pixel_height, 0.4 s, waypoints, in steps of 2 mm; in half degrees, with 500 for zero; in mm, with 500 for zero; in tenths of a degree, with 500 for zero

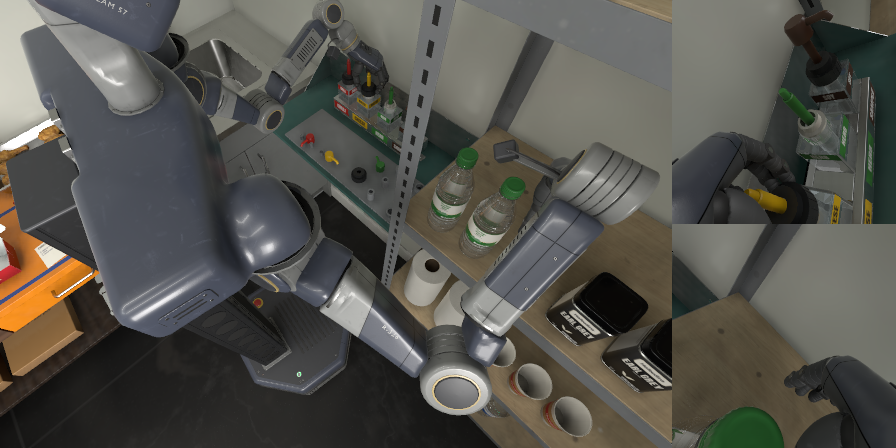R 314 514 309, 0 100 0, 58 0 81, 96, tips 15 -12 123, 21 106 124, 4 106 125, -13 107 122, -28 104 102. L 54 702 865, -1 100 1, -99 -1 16, 38, tips 15 -20 124, 24 -74 125, 6 -73 125, -10 -40 59, -21 -40 53. Base. Camera 1744, -6 87 49, 100 7 0

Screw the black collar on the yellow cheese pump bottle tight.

R536205615500500500500 L368087521499573500485t501481495i499511498m500509498r500499499l500499497 B500500500
